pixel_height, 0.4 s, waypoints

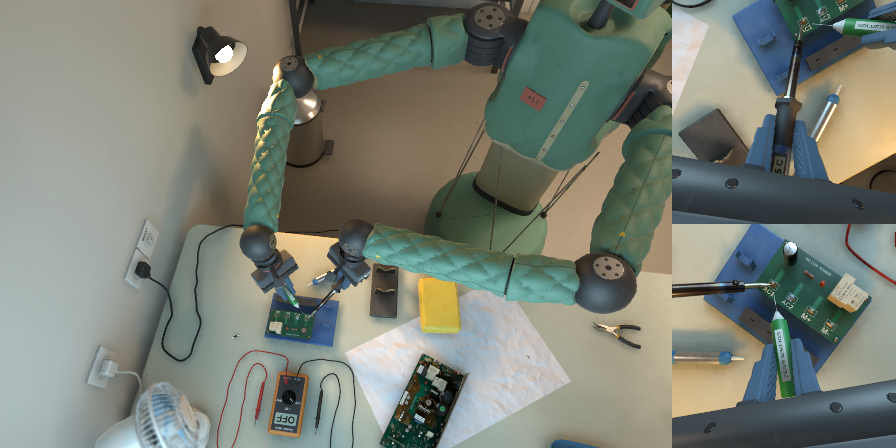R -165 1189 412, 25 92 -30, -77 0 -64, 16. L -14 1152 430, -18 97 -15, -64 0 77, 20. Base. Camera 1257, -2 89 46, 100 3 0

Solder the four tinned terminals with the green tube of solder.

R289294064500500500484 L342280104501501500480 B500500500
